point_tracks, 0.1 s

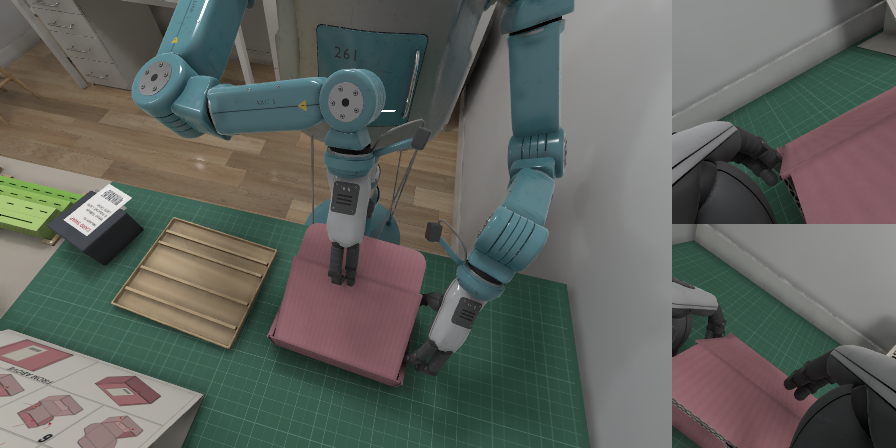R 34 33 489, 16 45 88, -30 87 -39, 96, tips 15 -12 123, 21 106 124, 4 106 125. L 139 184 524, -28 43 86, 24 -83 50, 82, tips 18 4 124, 22 -93 126, 4 -92 125. Base. Camera 630, 1 -52 -86
0: (347.3, 206.9, 0.384)
1: (365.8, 212.9, 0.512)
2: (345.8, 277.8, 0.467)
3: (0.015, -0.012, 0.123)
4: (0.021, 0.106, 0.124)
5: (0.004, 0.106, 0.125)
10: (460.1, 319.3, 0.421)
11: (418.8, 301.8, 0.549)
12: (412.2, 361.5, 0.499)
13: (0.018, 0.004, 0.124)
14: (0.022, -0.093, 0.126)
15: (0.004, -0.092, 0.125)
base: (0.000, 0.000, 0.000)

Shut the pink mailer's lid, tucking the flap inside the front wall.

0: (347.5, 222.2, 0.385)
1: (364.0, 220.4, 0.514)
2: (351.5, 288.0, 0.471)
3: (0.015, -0.013, 0.123)
5: (0.004, 0.107, 0.125)
10: (454.2, 320.0, 0.437)
11: (415.4, 306.9, 0.562)
12: (409.8, 356.4, 0.519)
13: (0.016, -0.004, 0.125)
14: (0.021, -0.092, 0.126)
15: (0.004, -0.093, 0.125)
